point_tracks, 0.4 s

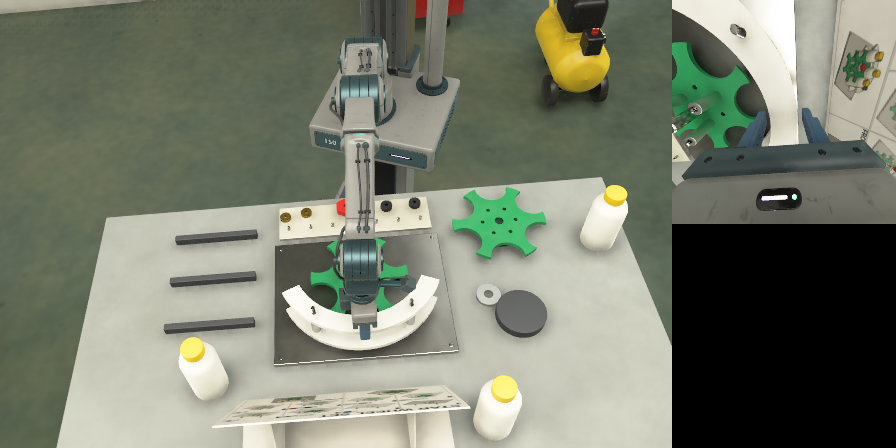R 57 200 1300, 6 61 79, 6 79 -61, 51. Base. Camera 1259, -7 -61 -79
0: (361.3, 289.8, 1.205)
1: (361.6, 305.6, 1.322)
2: (364.4, 336.2, 1.279)
base: (0.000, 0.000, 0.000)

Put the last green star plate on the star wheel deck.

0: (375.7, 260.6, 1.217)
1: (379.1, 278.6, 1.333)
2: (382.5, 308.0, 1.289)
